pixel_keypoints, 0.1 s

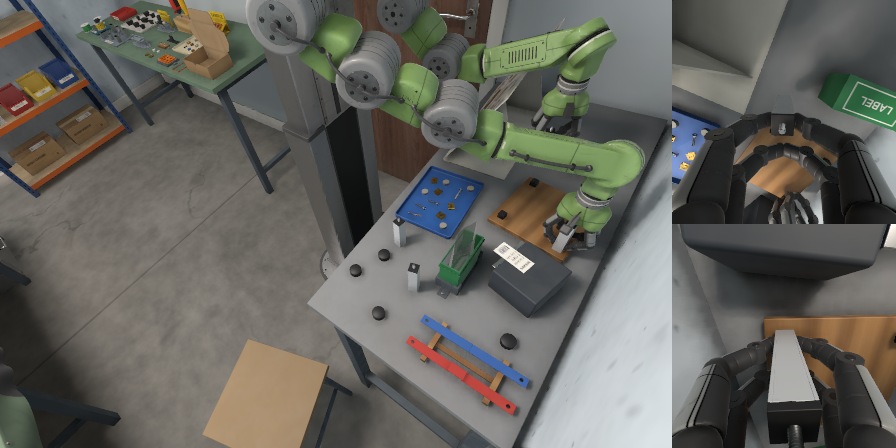R 548 35 840, 17 58 80, -67 -53 52, 14, tips 19 -13 144, 18 17 145, -18 4 141, -18 -4 141. L 559 -219 916, 18 59 78, 96 8 -28, 14, tips 18 14 144, 18 -17 145, -18 -4 140, -18 4 140. Base. Camera 817, -18 -60 -78

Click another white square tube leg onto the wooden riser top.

R747474499731523504723517495t500538473i500446455m500459463r500541463 L726318485715377491706379482t500462472i500554454m500540464r500460464
